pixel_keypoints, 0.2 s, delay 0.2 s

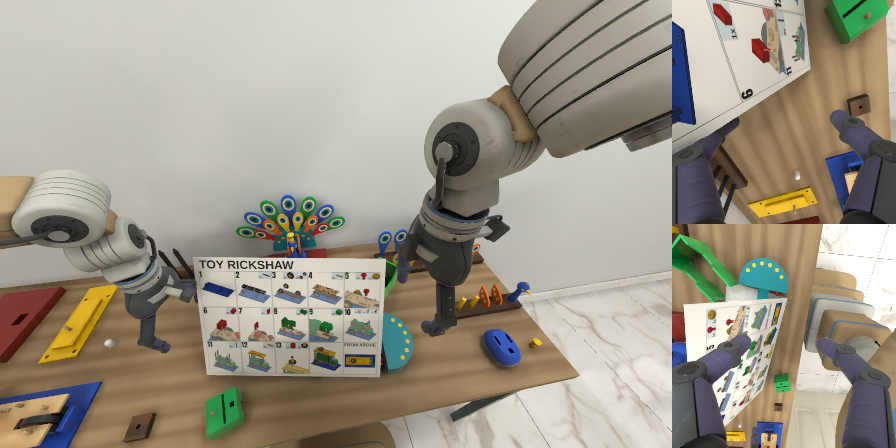R 118 111 337, 0 76 65, 21 64 -74, 64, tips 0 -41 146, 0 40 147. L -329 206 479, 0 76 66, -16 65 -75, 90, tips 0 54 146, 0 -53 147. Base. Head -7 41. Camera 1401, 0 -75 -66

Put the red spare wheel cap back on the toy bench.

R600525501564573505591652496t500499500i500500500 L316595502327684496363606506t500500500i500499499 B499497497
